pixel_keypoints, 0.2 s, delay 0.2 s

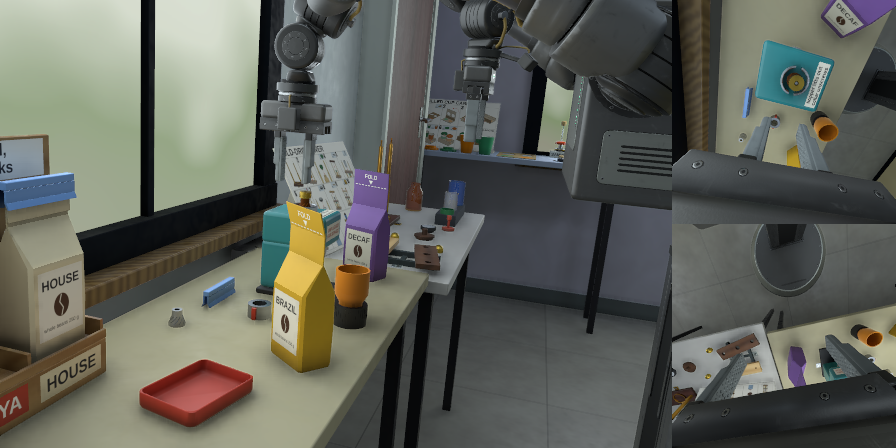R 257 -168 1144, -7 98 21, -31 18 -93, 110. L -72 -83 1036, -7 97 21, 96 13 -27, 36. Base. Camera 364, 7 -98 -21

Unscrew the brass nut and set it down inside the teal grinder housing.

R643266500639362500632367500 L474317544475424525463416561 B500500500
